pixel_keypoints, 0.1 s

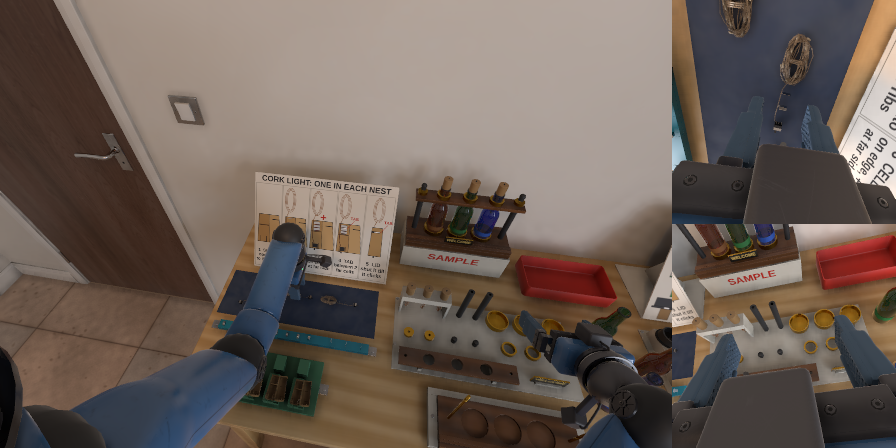R 399 184 600, 15 -19 97, 98 13 -12, 94. L -112 187 958, 1 69 72, 20 -71 67, 40. Base. Camera 866, 0 -68 -73

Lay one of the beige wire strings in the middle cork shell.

R757709500 L454558506461582506455608506 B500500500
